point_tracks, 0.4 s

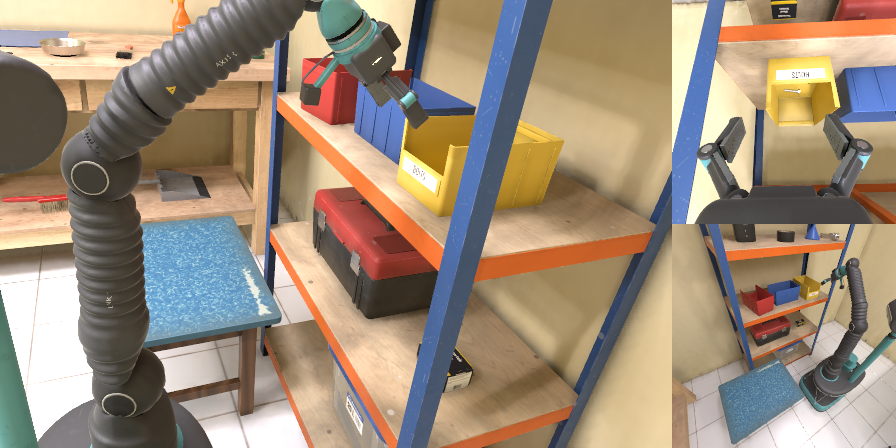R 99 -167 770, 55 57 61, -39 -47 79, 96. Camera 1324, 11 -88 -47
0: (359.8, 48.1, 0.697)
1: (421.8, 123.3, 0.725)
2: (383.5, 100.1, 0.816)

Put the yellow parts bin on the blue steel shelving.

done
